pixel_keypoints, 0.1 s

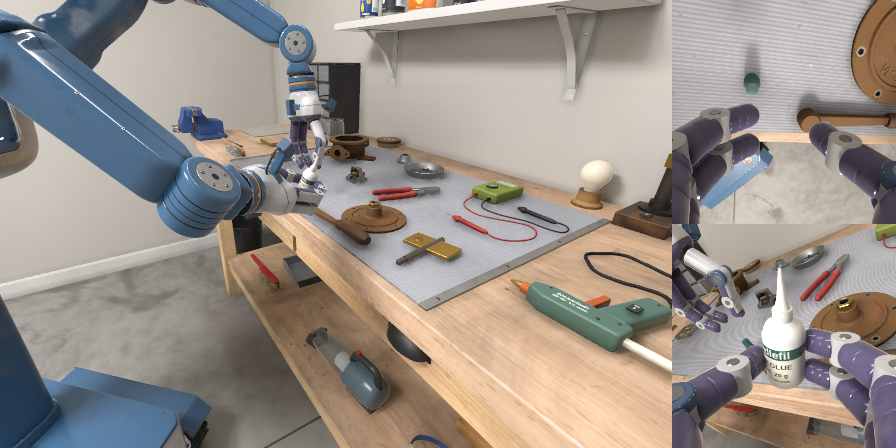R -54 -69 599, 43 -17 89, 76 59 -26, 21, tips 0 -19 145, 12 19 146, -12 20 146. L -57 -142 776, 8 95 29, 59 19 -79, 34, tips 0 26 145, 12 -25 147, -12 -25 147. Camera 305, 0 -90 -43

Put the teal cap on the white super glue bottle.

R424464531452445528465452536t500514494i500488496m500489497 L471335512482418531465412525t500500500i500500500m500500500
